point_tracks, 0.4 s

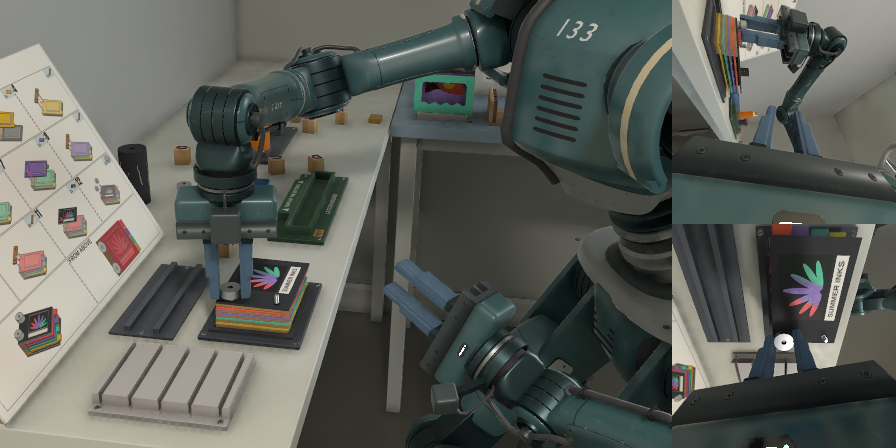R -125 73 928, -2 91 42, 100 -2 8, 24. L 74 65 885, -69 -58 43, 34 -78 -52, 24. Base. Camera 517, 2 -91 -42
0: (225.3, 191.4, 0.877)
1: (210.3, 285.7, 0.926)
2: (248.2, 284.8, 0.930)
10: (483.1, 350.0, 0.834)
11: (408.6, 265.7, 0.874)
12: (393.4, 294.9, 0.896)
base: (0.000, 0.000, 0.000)

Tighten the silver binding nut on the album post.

0: (225.2, 191.4, 0.877)
1: (204.2, 284.4, 0.929)
2: (254.4, 286.1, 0.927)
10: (483.1, 350.1, 0.834)
11: (408.6, 265.8, 0.874)
12: (393.4, 294.9, 0.896)
